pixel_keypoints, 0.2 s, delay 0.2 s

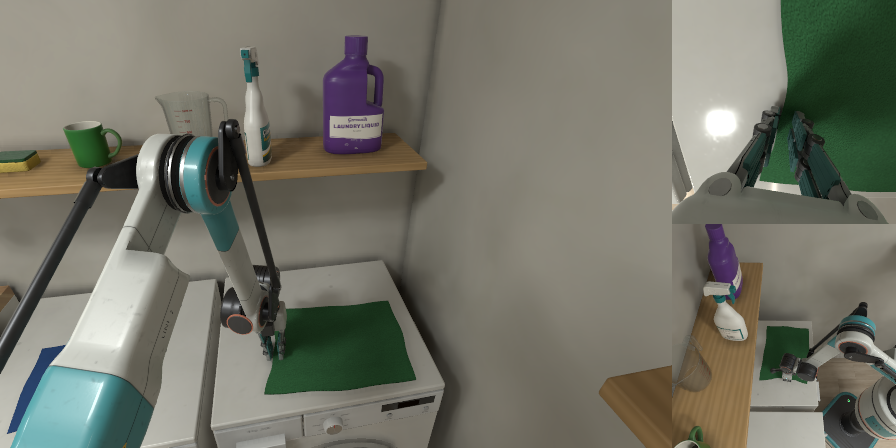R -171 351 1003, 3 85 52, 100 -5 2, 21. Camera 851, 1 -85 -52

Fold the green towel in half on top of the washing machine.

R439637497437682497448682497
